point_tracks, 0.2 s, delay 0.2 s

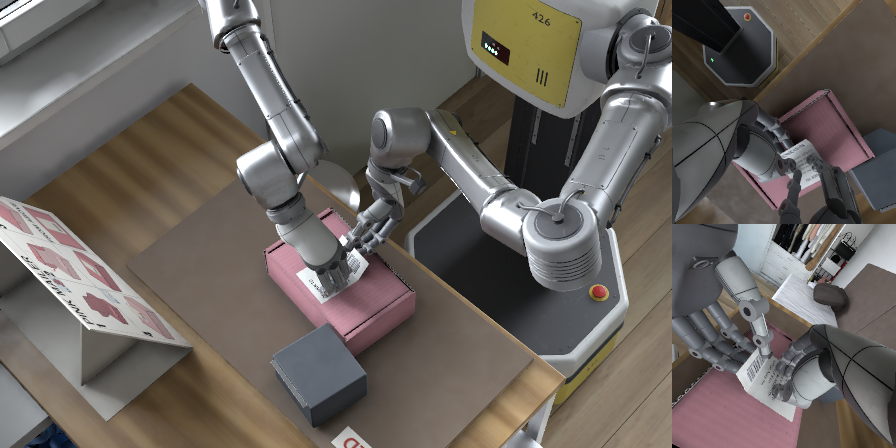R -12 83 1762, 9 54 84, 64 61 -47, 19, tips 16 33 134, 25 69 135, 6 68 135, -12 69 131. L 33 38 1765, -63 76 18, -47 -18 -87, 15, tips 16 -35 134, 25 -65 135, 6 -66 136, -11 -67 131. Base. Camera 1591, -4 -57 -82
0: (320.5, 233.9, 1.662)
1: (320.6, 264.1, 1.771)
2: (335.4, 278.5, 1.753)
3: (0.016, 0.033, 0.134)
4: (0.025, 0.069, 0.135)
5: (0.006, 0.068, 0.135)
6: (-0.012, 0.069, 0.131)
10: (399.0, 191.8, 1.743)
11: (349.6, 243.6, 1.749)
12: (358.8, 247.0, 1.780)
13: (0.016, -0.035, 0.134)
14: (0.025, -0.065, 0.135)
15: (0.006, -0.066, 0.136)
16: (-0.011, -0.067, 0.131)
base: (0.000, 0.000, 0.000)

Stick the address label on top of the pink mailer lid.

0: (320.2, 235.2, 1.665)
1: (320.0, 264.5, 1.775)
2: (335.6, 279.9, 1.756)
3: (0.016, 0.032, 0.134)
5: (0.007, 0.072, 0.137)
6: (-0.012, 0.070, 0.131)
10: (408.5, 185.8, 1.750)
11: (359.3, 237.5, 1.756)
12: (368.4, 240.9, 1.787)
13: (0.017, -0.035, 0.135)
14: (0.025, -0.066, 0.135)
15: (0.006, -0.067, 0.136)
16: (-0.011, -0.067, 0.132)
